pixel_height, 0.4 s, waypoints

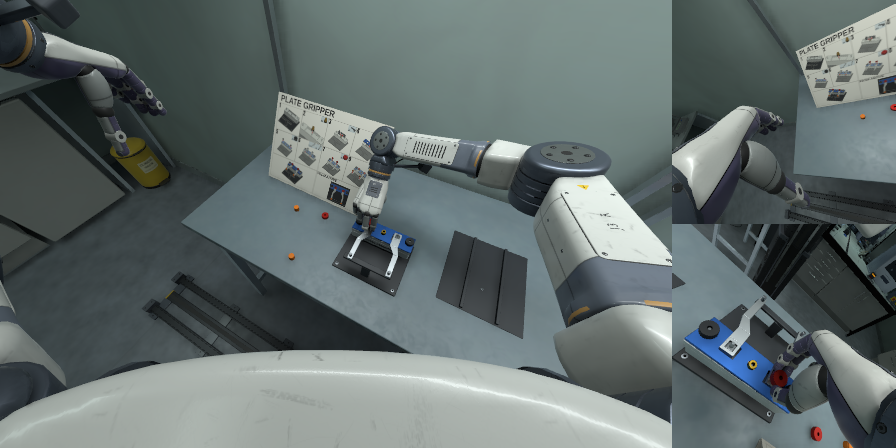R 104 533 383, 0 100 0, -39 0 -92, 18, tips 15 28 124, 24 61 126, 6 60 125, -10 40 63, -21 39 57. L -331 215 354, 0 100 0, -1 0 -100, 96, tips 15 12 123, 21 -106 124, 4 -106 125, -13 -107 122, -28 -104 102. Camera 628, 0 82 58, 100 0 0

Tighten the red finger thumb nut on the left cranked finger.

R371222093501601501484t503515496i498492497m500495498r500500495l500501496 L140126413
